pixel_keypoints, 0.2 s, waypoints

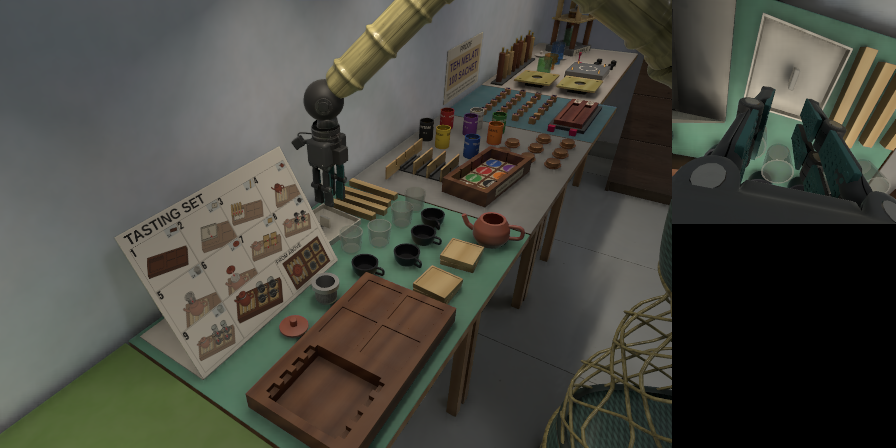R -15 -73 1186, 5 83 56, 62 -46 63, 31. Camera 1460, -4 -83 -56

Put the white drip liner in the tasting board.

R485392525480464524495452523
